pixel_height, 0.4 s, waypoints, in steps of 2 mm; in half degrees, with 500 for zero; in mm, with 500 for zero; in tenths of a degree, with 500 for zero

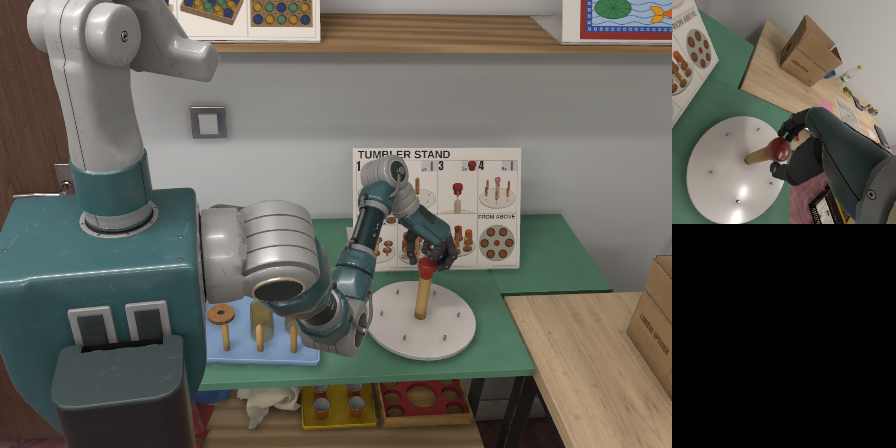R 220 796 1039, -1 100 -3, 98 0 -21, 41, tips 14 19 124, 24 75 126, 6 75 125, -10 43 56, -22 41 51. Base. Camera 1867, 2 56 83, 100 -4 0

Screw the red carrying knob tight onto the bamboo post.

R427260536500400502505t501497500i500502500m500502500r500498509l501498507 B500500500
